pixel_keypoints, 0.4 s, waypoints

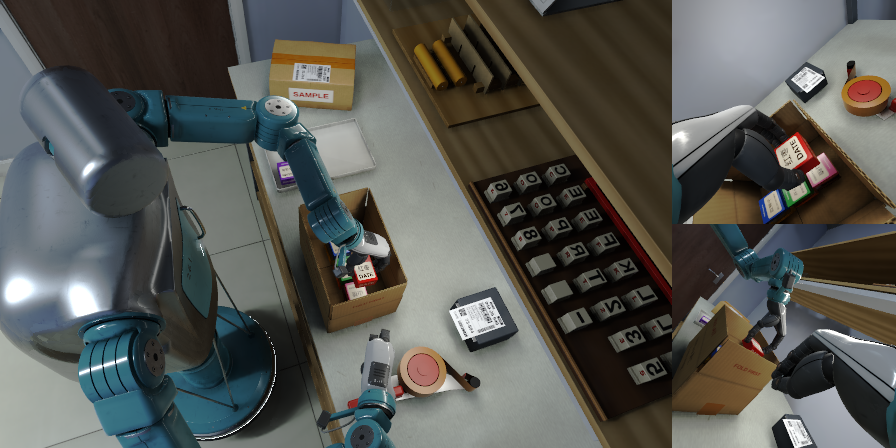R 80 239 937, 9 -8 99, 20 -97 -10, 0, tips 15 41 124, 21 51 126, 5 49 125. L 64 101 1050, -15 58 80, -94 17 -30, 43, tips 15 -16 124, 21 -74 125, 4 -75 125. Base. Camera 1161, 4 -49 -87

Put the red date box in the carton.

R538709500t500502499i500498499m499499499 L534550578515593573533587568t501489499i500507499m500503499 B500500500
